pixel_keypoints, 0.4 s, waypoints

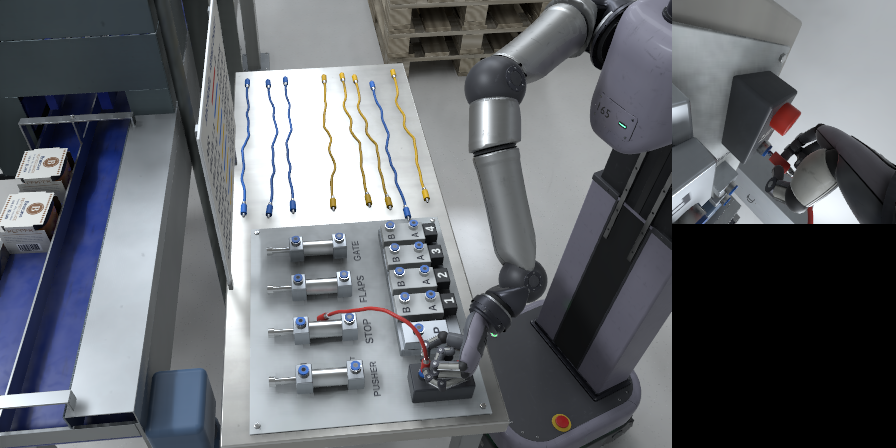R 124 212 922, -94 25 25, 6 80 -59, 2, tips 15 28 90, 15 48 91, 6 38 53, -8 36 47. Base. Camera 893, -1 -69 -73

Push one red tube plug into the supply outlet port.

R661688505581703503583720506t502512494i503487492m500500500r500499501 B500500500
